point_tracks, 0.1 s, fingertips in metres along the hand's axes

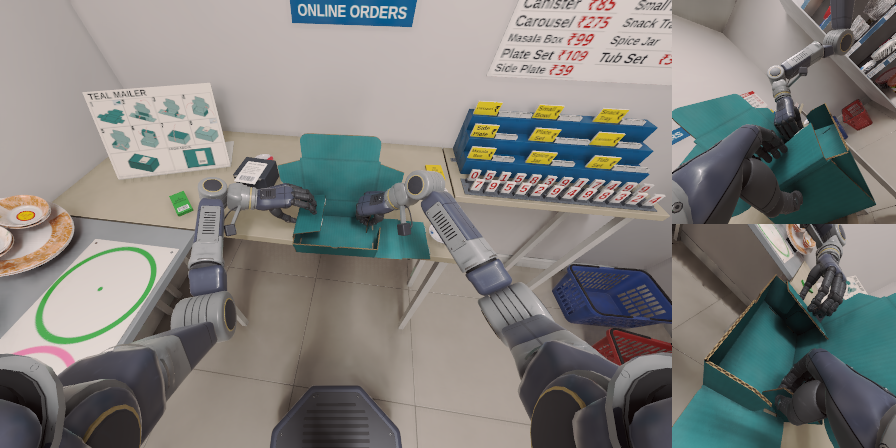R 99 -4 751, 6 44 90, -97 -18 15, 0, tips 14 39 123, 17 52 122, 5 50 125, -12 51 120, -28 53 109. L -97 -26 710, 56 38 74, -82 39 42, 58, tips 15 -11 124, 21 -84 126, 4 -83 125, -12 -83 121, -28 -85 110. Base. Head 0 50. Camera 1470, 0 -64 -77
0: (370.1, 201.5, 0.643)
1: (370.5, 222.4, 0.749)
2: (364.0, 221.2, 0.752)
3 thumb: (0.014, 0.039, 0.123)
4 index: (0.017, 0.052, 0.122)
5 middle: (0.005, 0.050, 0.125)
6 ring: (-0.012, 0.051, 0.120)
7 little: (-0.028, 0.053, 0.109)
10: (270.7, 194.7, 0.621)
11: (291.7, 219.2, 0.726)
12: (312.1, 208.4, 0.694)
13 thumb: (0.015, -0.011, 0.124)
14 index: (0.021, -0.084, 0.126)
15 middle: (0.004, -0.083, 0.125)
16 ring: (-0.012, -0.083, 0.121)
17 little: (-0.028, -0.085, 0.110)
base: (0.000, 0.000, 0.000)
head: (-0.002, 0.874)

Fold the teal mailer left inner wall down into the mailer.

0: (370.0, 202.8, 0.648)
1: (370.4, 223.7, 0.753)
2: (364.0, 222.5, 0.756)
3 thumb: (0.013, 0.060, 0.114)
4 index: (0.020, 0.038, 0.115)
5 middle: (0.005, 0.040, 0.120)
10: (277.9, 193.2, 0.626)
11: (294.8, 218.8, 0.728)
12: (311.5, 212.8, 0.709)
13 thumb: (0.016, -0.028, 0.122)
14 index: (0.021, -0.075, 0.125)
15 middle: (0.004, -0.079, 0.124)
16 ring: (-0.012, -0.079, 0.121)
17 little: (-0.028, -0.082, 0.110)
